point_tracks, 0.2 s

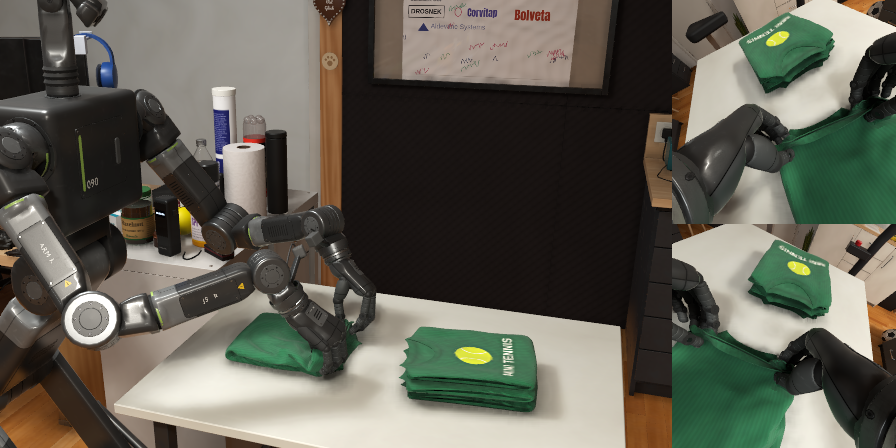R -20 254 1428, -2 80 60, 94 22 -26, 6, tips 15 37 125, 21 59 126, 4 57 125, -13 57 121, -28 58 109. L 25 211 1555, -21 97 8, -94 -22 26, 9, tips 15 -35 124, 21 -59 125, 4 -59 125, -13 -58 121, -28 -59 109. Base. Camera 1531, 0 -95 -32
0: (325.0, 310.5, 1.356)
1: (318.0, 354.5, 1.431)
2: (330.9, 358.2, 1.425)
3: (0.015, 0.037, 0.125)
4: (0.021, 0.059, 0.126)
5: (0.004, 0.057, 0.125)
6: (-0.013, 0.057, 0.121)
7: (-0.028, 0.058, 0.109)
10: (359.5, 269.0, 1.545)
11: (340.6, 323.3, 1.559)
12: (353.7, 327.0, 1.551)
13: (0.015, -0.035, 0.124)
14: (0.021, -0.059, 0.125)
15: (0.004, -0.059, 0.125)
16: (-0.013, -0.058, 0.121)
17: (-0.028, -0.059, 0.109)
base: (0.000, 0.000, 0.000)

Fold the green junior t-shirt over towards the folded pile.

0: (325.0, 310.4, 1.356)
1: (316.8, 354.5, 1.432)
2: (334.9, 359.2, 1.422)
3: (0.015, 0.032, 0.124)
4: (0.022, 0.062, 0.124)
5: (0.004, 0.062, 0.125)
6: (-0.013, 0.062, 0.121)
7: (-0.028, 0.062, 0.109)
10: (359.6, 268.9, 1.546)
11: (339.4, 323.1, 1.560)
12: (357.7, 327.7, 1.549)
13: (0.015, -0.030, 0.124)
14: (0.021, -0.065, 0.125)
15: (0.004, -0.063, 0.125)
16: (-0.013, -0.063, 0.121)
17: (-0.028, -0.065, 0.109)
